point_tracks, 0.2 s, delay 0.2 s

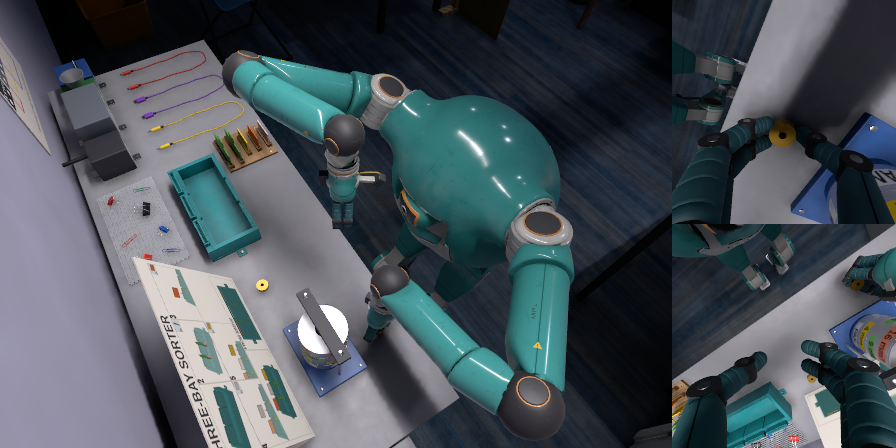R 12 -27 953, -1 53 85, 1 85 -53, 37, tips 0 -27 146, 12 27 147, -12 27 147. L 99 238 1019, -1 54 84, -55 70 -45, 23, tips 0 21 146, 12 -19 147, -12 -20 147. Base. Camera 1007, 0 -54 -84
0: (341.8, 176.1, 0.852)
1: (340.4, 199.8, 0.968)
2: (340.8, 221.5, 0.938)
3: (0.000, -0.027, 0.146)
4: (0.012, 0.027, 0.147)
5: (-0.012, 0.027, 0.147)
10: (382.7, 305.6, 0.918)
11: (372.8, 332.7, 1.009)
12: (382.3, 317.7, 1.029)
13: (0.000, 0.021, 0.146)
14: (0.012, -0.019, 0.147)
15: (-0.012, -0.020, 0.147)
base: (0.000, 0.000, 0.000)

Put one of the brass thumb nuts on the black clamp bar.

0: (341.8, 176.1, 0.852)
1: (340.4, 199.7, 0.968)
2: (340.8, 221.6, 0.938)
10: (382.8, 305.2, 0.916)
11: (374.8, 329.4, 1.011)
12: (380.5, 320.3, 1.023)
13: (0.000, 0.009, 0.142)
14: (0.012, -0.011, 0.144)
15: (-0.012, -0.011, 0.144)
